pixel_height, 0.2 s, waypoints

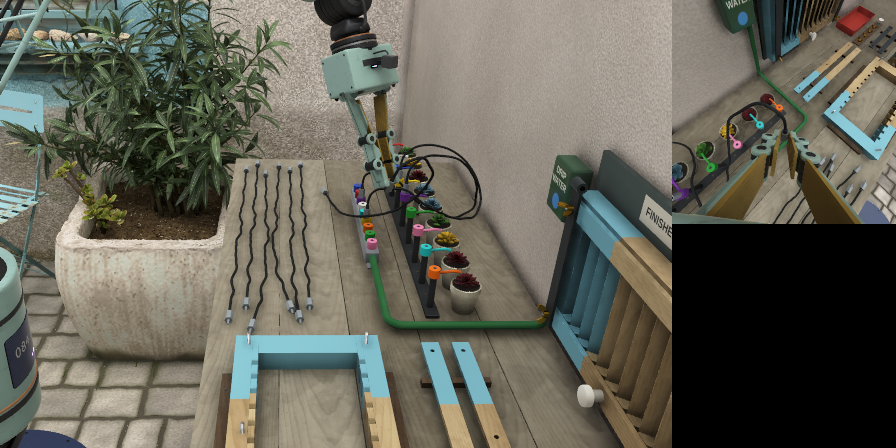R 119 503 1212, 29 90 -33, -74 -1 -67, 14. Base. Camera 756, 2 45 89, 100 -5 0

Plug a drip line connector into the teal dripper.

R390185227489491486495 B499500500
